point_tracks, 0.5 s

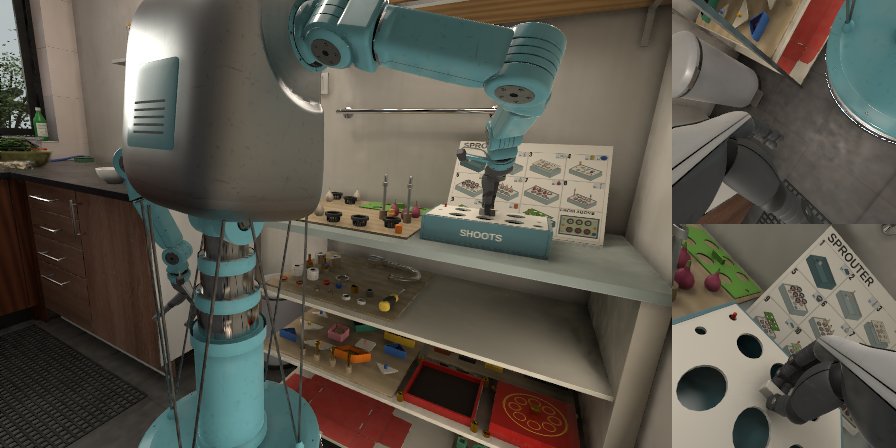R 405 -40 934, -1 97 25, 44 -22 87, 6, tips 17 36 124, 24 57 125, 9 56 125. L -505 301 1090, -50 86 -12, -50 -40 -77, 96, tips 15 12 123, 21 -106 124, 4 -106 125. Base. Camera 1007, 4 -97 -23
0: (493.1, 162.3, 0.903)
1: (486.9, 208.8, 0.923)
2: (487.6, 207.0, 0.945)
3: (0.017, 0.036, 0.124)
4: (0.024, 0.057, 0.125)
5: (0.009, 0.056, 0.125)
10: (193.6, 285.9, 1.104)
11: (155.7, 316.2, 1.045)
12: (187.7, 323.2, 1.135)
13: (0.015, 0.012, 0.123)
14: (0.021, -0.106, 0.124)
15: (0.004, -0.106, 0.125)
base: (0.000, 0.000, 0.000)

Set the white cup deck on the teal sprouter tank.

0: (492.4, 164.9, 0.904)
1: (486.4, 211.1, 0.926)
2: (486.9, 209.6, 0.943)
3: (0.019, 0.060, 0.114)
4: (0.022, 0.048, 0.121)
5: (0.005, 0.039, 0.115)
10: (193.5, 285.9, 1.104)
11: (155.6, 316.3, 1.045)
12: (187.6, 323.2, 1.134)
